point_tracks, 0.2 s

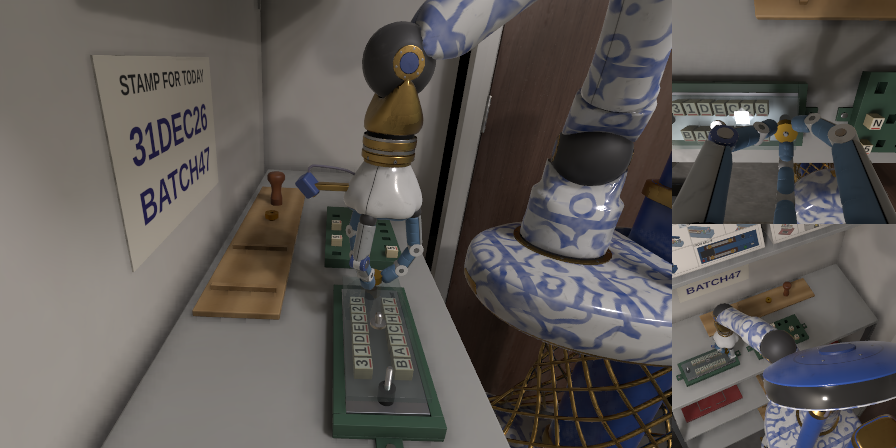R 49 64 481, -6 91 40, 49 -32 81, 19, tips 0 -17 145, 19 7 146, -12 11 145. Base. Camera 307, 5 -91 -40
0: (383.4, 183.9, 0.433)
1: (366.7, 279.2, 0.466)
2: (379.2, 266.0, 0.497)
3: (0.000, -0.017, 0.145)
4: (0.019, 0.007, 0.146)
5: (-0.012, 0.011, 0.145)
base: (0.000, 0.000, 0.000)

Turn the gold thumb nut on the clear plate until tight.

0: (382.6, 183.4, 0.434)
1: (366.0, 278.4, 0.467)
2: (378.4, 265.5, 0.498)
3: (0.000, -0.018, 0.145)
5: (-0.014, 0.011, 0.145)
